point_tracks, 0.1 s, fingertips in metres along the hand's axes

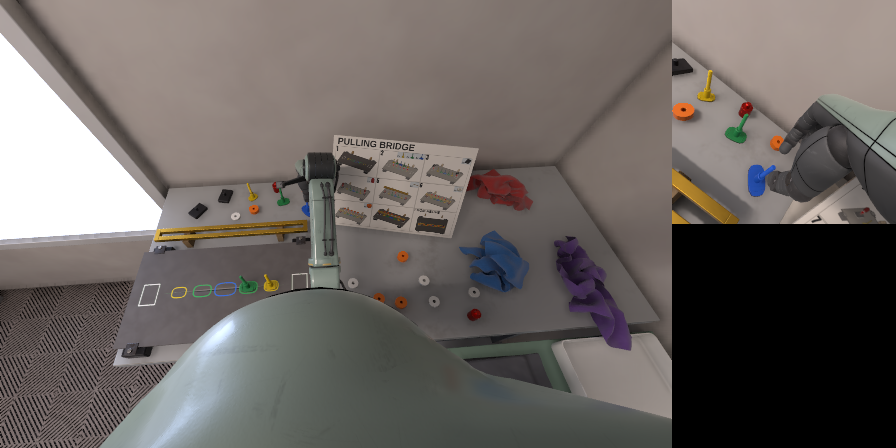R -100 -106 911, -7 55 83, -21 -82 53, 16, tips 19 31 149, 20 81 150, 8 52 89, -13 49 80. Base. Head -10 58. Camera 822, 0 -54 -84
0: (303.8, 164.2, 0.811)
1: (305.4, 195.0, 0.901)
2: (303.7, 186.6, 0.920)
3 thumb: (0.019, 0.031, 0.149)
4 index: (0.020, 0.081, 0.150)
5 middle: (0.008, 0.052, 0.089)
6 ring: (-0.013, 0.049, 0.080)
base: (0.000, 0.000, 0.000)
head: (-0.179, 1.004)

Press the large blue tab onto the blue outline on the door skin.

0: (303.7, 164.3, 0.811)
1: (305.5, 195.0, 0.902)
2: (303.8, 186.6, 0.921)
3 thumb: (0.019, 0.031, 0.148)
head: (-0.177, 1.004)
